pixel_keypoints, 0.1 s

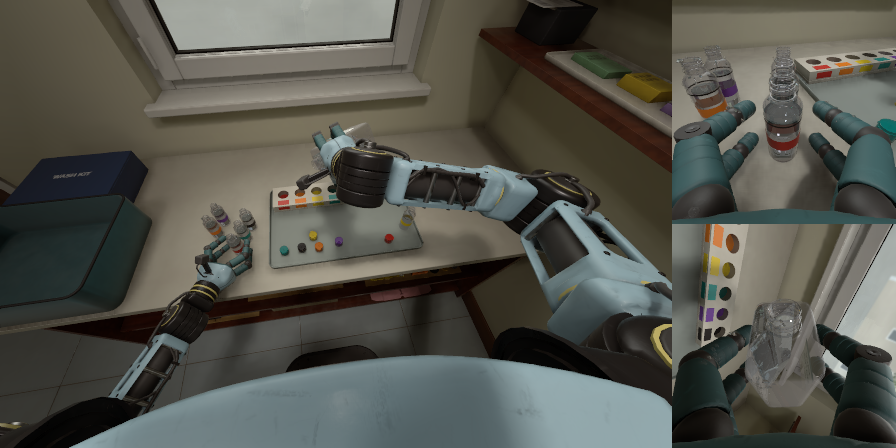R -6 -153 492, -19 -41 89, -40 -80 -46, 50, tips 19 -33 131, 19 33 131, -19 33 131, -19 -33 131. L -282 62 633, 16 -66 73, 99 14 -9, 53, tips 18 35 131, 19 -34 131, -19 -35 131, -19 34 131. Base. Head -8 56. Camera 604, 0 -56 -83

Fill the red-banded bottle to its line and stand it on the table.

R509409499501412492491377506t500519496i500473492m500472492r500528492 L371596471407542476385536475i500500500m500500500r500500500 B500500500
